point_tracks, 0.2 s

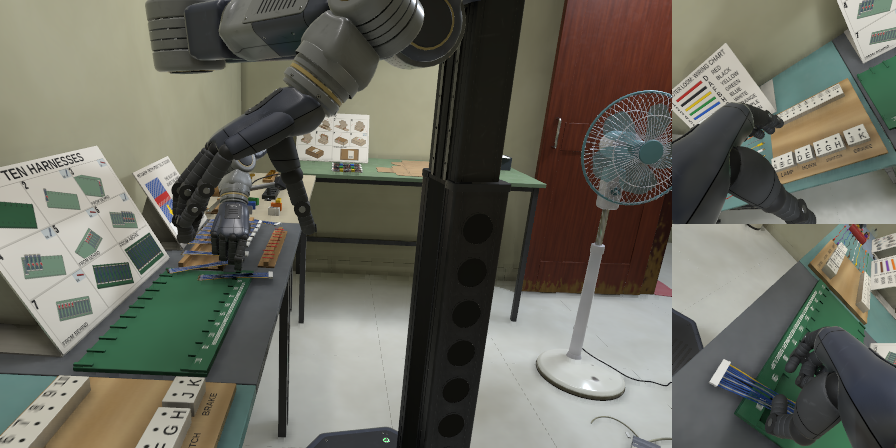R -206 93 985, -5 96 28, 12 28 -95, 16, tips 17 25 107, 17 69 108, 6 44 74, -10 40 66, -21 39 60. L -86 0 465, -4 96 28, 98 -1 19, 96, tips 15 12 123, 21 -106 124, 4 -106 125, -13 -107 122, -28 -104 102. Base. Camera 411, 4 -96 -28
0: (238.2, 212.4, 0.952)
1: (239.3, 263.6, 1.003)
2: (238.0, 269.9, 0.968)
3: (0.017, 0.025, 0.107)
4: (0.017, 0.069, 0.108)
5: (0.006, 0.044, 0.074)
6: (-0.010, 0.040, 0.066)
7: (-0.021, 0.039, 0.060)
10: (248.0, 100.2, 0.431)
11: (306.5, 222.4, 0.477)
12: (189.4, 224.0, 0.454)
13: (0.015, 0.012, 0.123)
14: (0.021, -0.106, 0.124)
15: (0.004, -0.106, 0.125)
16: (-0.013, -0.107, 0.122)
17: (-0.028, -0.104, 0.102)
base: (0.000, 0.000, 0.000)

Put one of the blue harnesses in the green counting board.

0: (242.5, 217.0, 0.966)
1: (243.1, 267.2, 1.016)
2: (242.6, 273.6, 0.982)
5: (0.006, 0.044, 0.075)
10: (247.8, 100.3, 0.431)
11: (306.2, 222.6, 0.476)
12: (189.0, 224.2, 0.454)
